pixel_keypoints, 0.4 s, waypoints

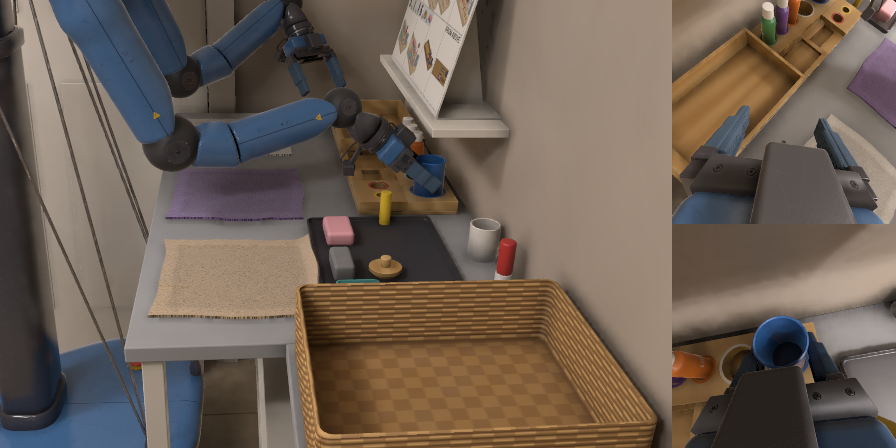R 180 -90 1560, 76 55 34, 9 42 -90, 59. L -31 -318 1864, 38 91 -16, -79 23 -57, 94. Base. Camera 624, 4 -91 -42

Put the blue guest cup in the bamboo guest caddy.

R546376500587418503596444497 L466226500 B500500500
